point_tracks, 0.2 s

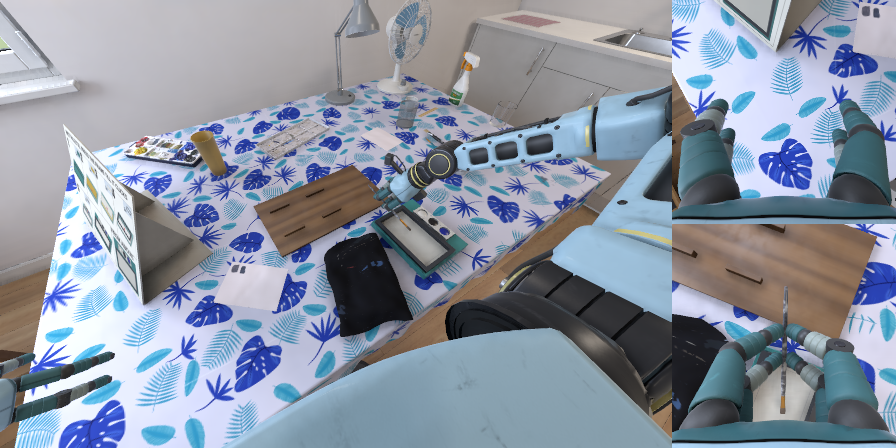R 137 -73 659, -44 28 86, 56 -66 50, 0, tips 19 -7 131, 19 9 130, -19 8 131, -19 -9 131. L -456 244 372, -1 13 99, 100 -1 1, 112, tips 19 66 131, 19 -66 131, -19 -66 131, -19 66 131. Base. Head -26 52. Camera 566, 0 -61 -79
0: (411.1, 180.0, 0.557)
1: (380.0, 200.2, 0.654)
2: (383.1, 196.1, 0.664)
3: (0.019, -0.007, 0.131)
4: (0.019, 0.009, 0.130)
5: (-0.019, 0.008, 0.131)
6: (-0.019, -0.009, 0.131)
10: (-66.6, 424.7, 0.253)
11: (101.0, 369.2, 0.373)
12: (20.6, 370.7, 0.372)
13: (0.019, 0.066, 0.131)
14: (0.019, -0.066, 0.131)
15: (-0.019, -0.066, 0.131)
16: (-0.019, 0.066, 0.131)
base: (0.000, 0.000, 0.000)
head: (-0.454, 0.909)

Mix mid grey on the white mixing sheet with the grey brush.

0: (412.9, 181.1, 0.561)
1: (381.6, 201.1, 0.659)
2: (384.7, 197.0, 0.669)
3: (0.019, 0.004, 0.126)
4: (0.019, -0.008, 0.121)
5: (-0.019, -0.012, 0.120)
6: (-0.019, 0.009, 0.121)
10: (-66.6, 424.8, 0.253)
11: (101.0, 369.2, 0.373)
12: (20.6, 370.8, 0.371)
